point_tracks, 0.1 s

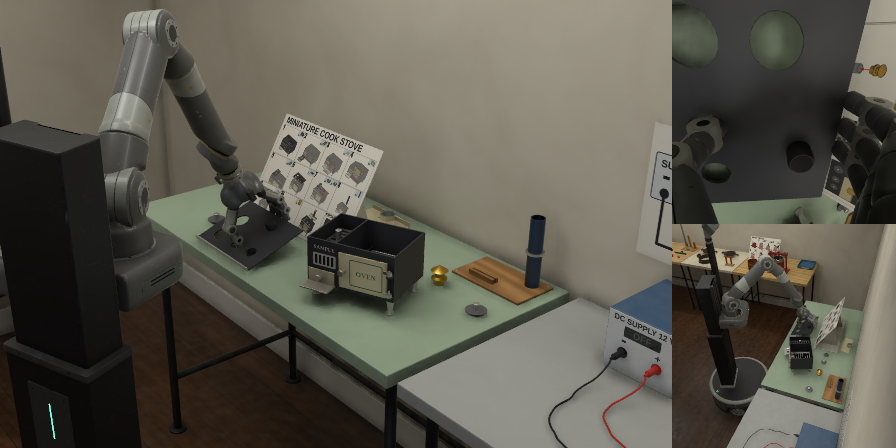R -205 6 2442, 33 72 61, 72 -61 34, 114, tips 0 -69 176, 30 68 178, 0 68 178, -30 68 178. Base. Camera 1057, 0 -91 -41
0: (240.7, 192.0, 2.369)
1: (239.3, 240.9, 2.419)
2: (276.8, 210.3, 2.464)
3: (0.000, -0.069, 0.176)
4: (0.030, 0.068, 0.178)
5: (0.000, 0.068, 0.178)
6: (-0.030, 0.068, 0.178)
base: (0.000, 0.000, 0.000)

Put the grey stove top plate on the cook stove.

0: (237.5, 193.5, 2.364)
1: (242.0, 239.4, 2.423)
2: (273.8, 209.5, 2.457)
3: (0.000, -0.038, 0.175)
4: (0.030, 0.051, 0.179)
5: (0.000, 0.050, 0.179)
6: (-0.030, 0.050, 0.179)
